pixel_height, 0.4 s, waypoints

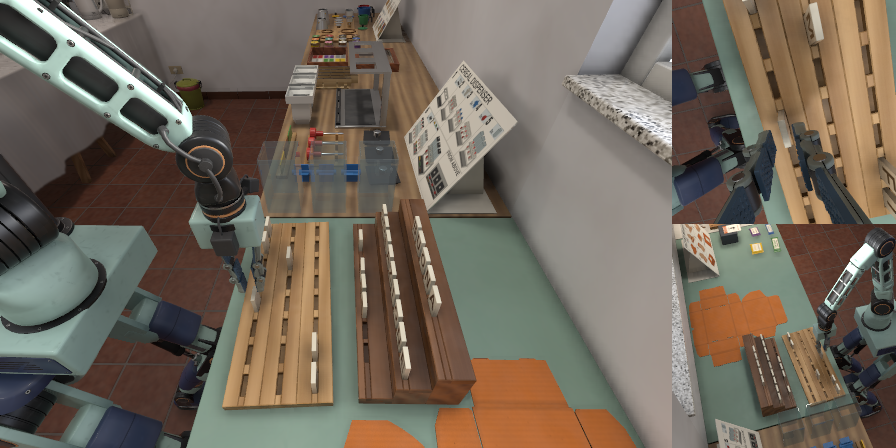R -170 487 360, 1 100 0, 100 -1 4, 22. Base. Camera 580, -1 69 73, 100 2 0

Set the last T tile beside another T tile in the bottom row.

R253291057500500500500 B500500500
